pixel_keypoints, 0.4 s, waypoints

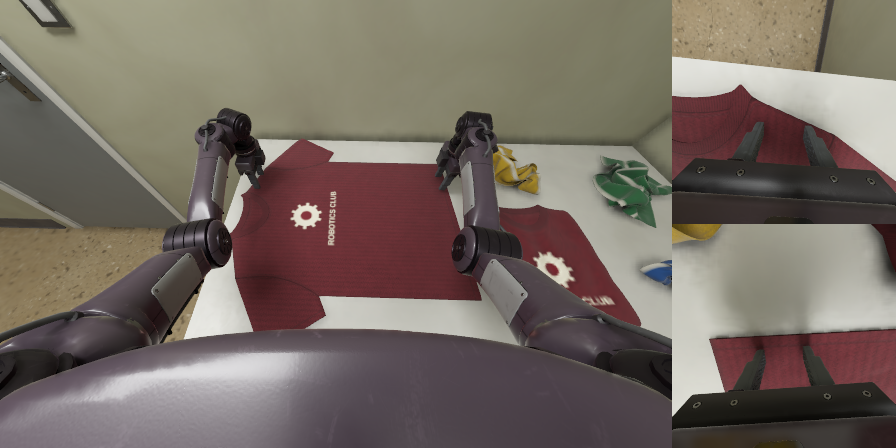R 359 -149 765, 0 51 86, -1 86 -51, 49. L -267 -156 769, 0 51 86, 1 -86 51, 52. Base. Head 0 57. Camera 1390, 0 -53 -84

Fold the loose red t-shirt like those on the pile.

R620391513601422509606444507 L412389513425420506422440511 B500500500
